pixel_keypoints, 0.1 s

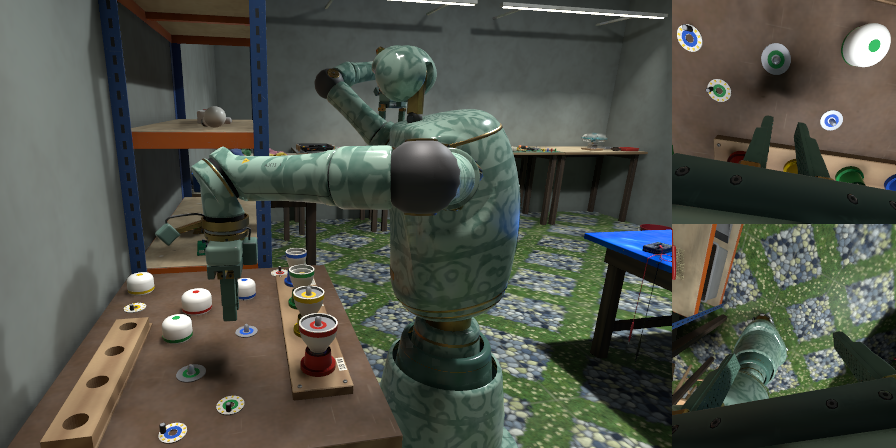R 201 -343 1516, -2 97 26, 65 -19 74, 110. L -168 134 671, -1 96 27, -14 -27 95, 26. Base. Camera 411, 2 -96 -27

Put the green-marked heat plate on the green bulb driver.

R556305500 L362545473370643474366664473 B500500500
